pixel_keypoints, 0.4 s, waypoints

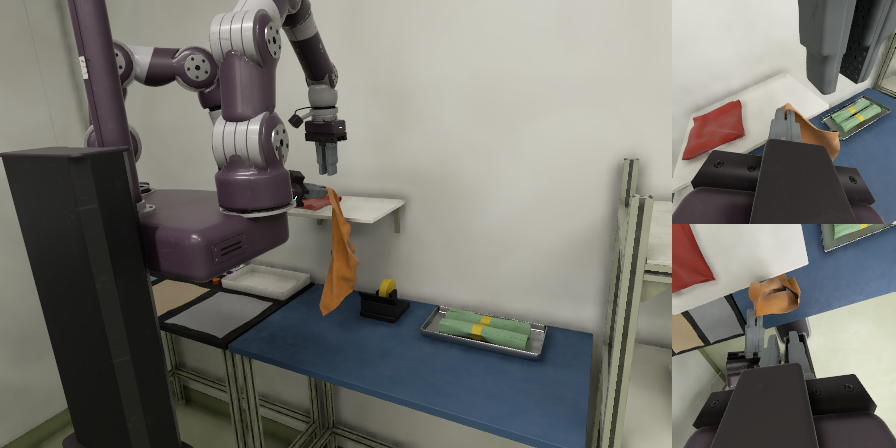R -20 -138 1120, 6 94 34, 79 16 -60, 16. L -40 -86 1191, 78 4 62, 49 57 -66, 2. Base. Camera 1480, -6 -96 -27

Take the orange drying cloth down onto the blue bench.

R489347498485417502500420495 L445445500485453502482449498 B500500500
